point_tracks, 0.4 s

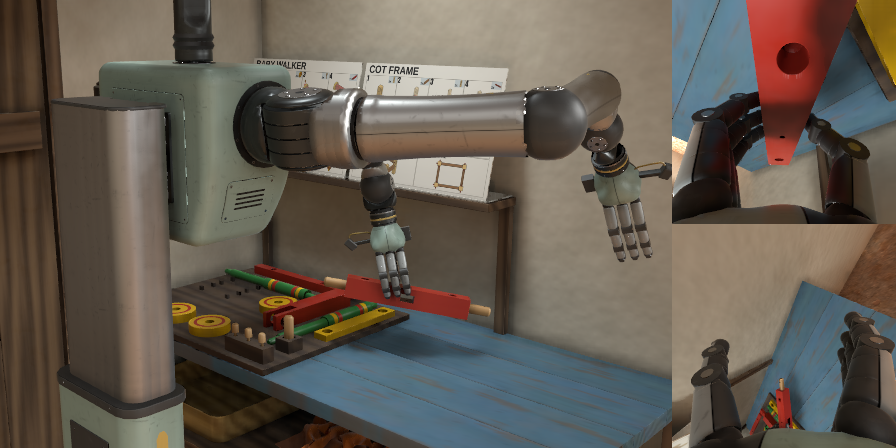R 544 -5 1559, 45 66 61, -19 73 -65, 126, tips 0 -75 145, 23 74 147, 0 74 147, -23 74 147. L 137 142 1915, 19 97 11, 5 -12 99, 39, tips 0 29 145, 23 -28 146, 0 -28 146, -23 -28 147. Base. Camera 731, 0 -97 -23
0: (615.0, 175.4, 1.487)
1: (629.7, 192.3, 1.607)
2: (632.5, 250.4, 1.512)
3: (0.000, -0.075, 0.145)
4: (0.023, 0.074, 0.147)
5: (0.000, 0.074, 0.147)
6: (-0.023, 0.074, 0.147)
10: (385.6, 234.3, 1.901)
11: (395.3, 283.5, 1.944)
12: (395.8, 288.7, 1.886)
13: (0.000, 0.029, 0.145)
14: (0.023, -0.028, 0.146)
15: (0.000, -0.028, 0.146)
16: (-0.023, -0.028, 0.147)
base: (0.000, 0.000, 0.000)

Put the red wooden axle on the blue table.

0: (614.8, 175.1, 1.486)
1: (629.6, 192.0, 1.607)
2: (632.4, 250.1, 1.512)
10: (401.0, 251.5, 1.893)
11: (416.6, 300.8, 1.921)
12: (411.6, 305.5, 1.880)
13: (0.000, 0.004, 0.136)
14: (0.023, -0.013, 0.143)
15: (0.000, -0.013, 0.143)
16: (-0.023, -0.013, 0.143)
